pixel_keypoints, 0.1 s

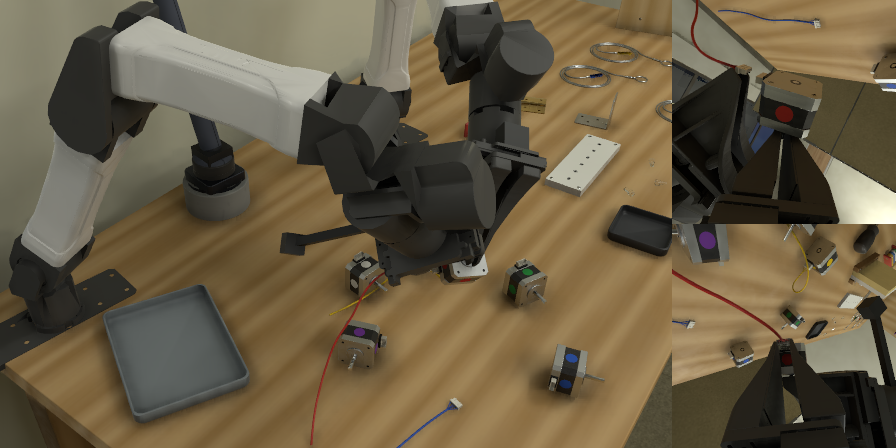R 88 44 786, 50 28 82, -12 -91 38, 13. L 147 33 773, -10 92 -39, 95 20 23, 4. Camera 651, 0 -80 -60

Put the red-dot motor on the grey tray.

R528513500580575502576539499 L636398500641546499624540500
